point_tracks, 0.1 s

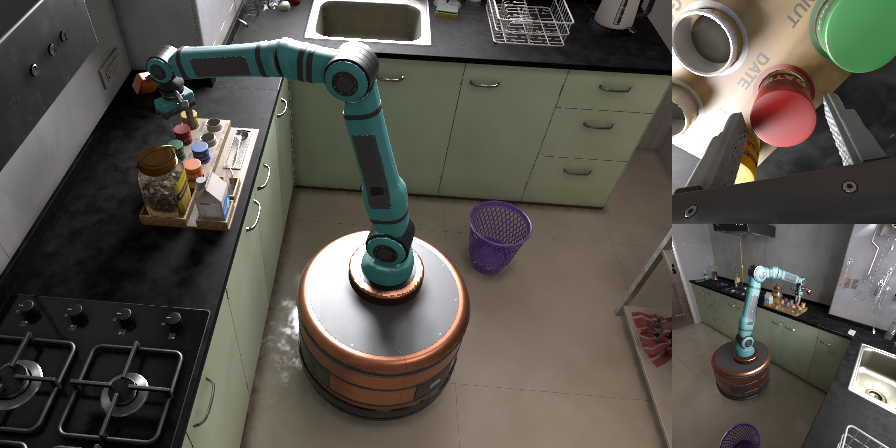R -483 -298 1697, -1 68 73, -68 53 -51, 63. Base. Camera 1953, 2 -68 -73
0: (172.4, 94.7, 1.609)
1: (191.1, 121.7, 1.718)
2: (169.3, 133.5, 1.676)
base: (0.000, 0.000, 0.000)

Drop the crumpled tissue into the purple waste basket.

0: (171.8, 86.0, 1.593)
1: (193.1, 112.8, 1.706)
2: (166.2, 126.7, 1.656)
